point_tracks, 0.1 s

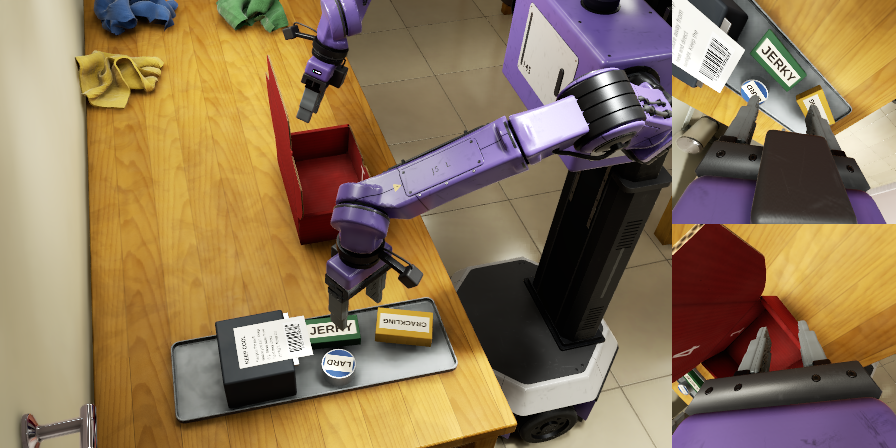R -56 -231 1463, -32 75 58, 28 -51 81, 40. L 33 130 1141, -2 71 71, 72 -48 50, 68. Base. Camera 1028, 0 -69 -73
0: (325.6, 57.0, 1.393)
1: (302.7, 114.9, 1.438)
2: (312.0, 103.7, 1.487)
10: (358.9, 253.7, 1.056)
11: (375.0, 290.3, 1.162)
12: (335.7, 320.0, 1.119)
base: (0.000, 0.000, 0.000)

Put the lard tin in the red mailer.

0: (317.9, 33.5, 1.399)
1: (296.5, 93.4, 1.435)
2: (318.7, 91.1, 1.475)
10: (345.8, 288.0, 1.041)
11: (361.3, 317.1, 1.153)
12: (328.8, 355.1, 1.104)
